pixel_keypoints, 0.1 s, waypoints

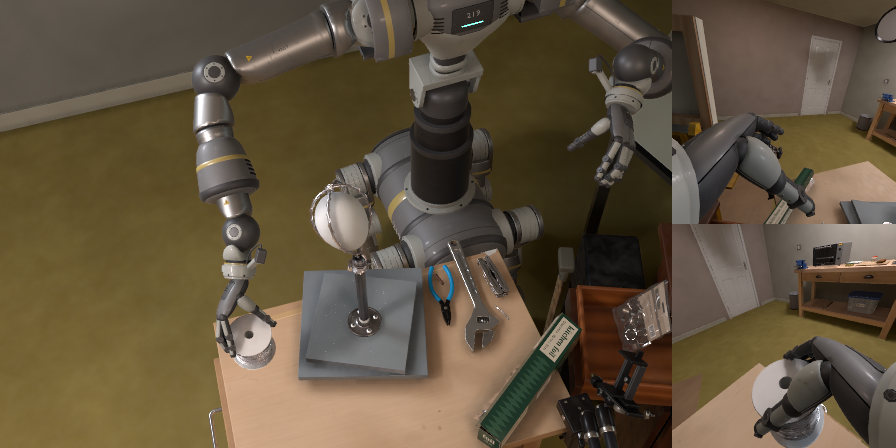R -162 217 1458, 53 83 18, -78 56 -29, 80, tips 12 -8 104, 18 87 105, 3 82 106, -11 83 103, -24 82 89. L 447 -111 1359, -63 70 34, -27 -61 75, 81, tips 13 10 103, 18 -89 104, 3 -89 105, -11 -90 102, -24 -88 86. Camera 1479, -8 -62 -78

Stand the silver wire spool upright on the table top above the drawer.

R385622511434685503395720507t501528503i498485503m502491500r502495501l500500500 L799331500
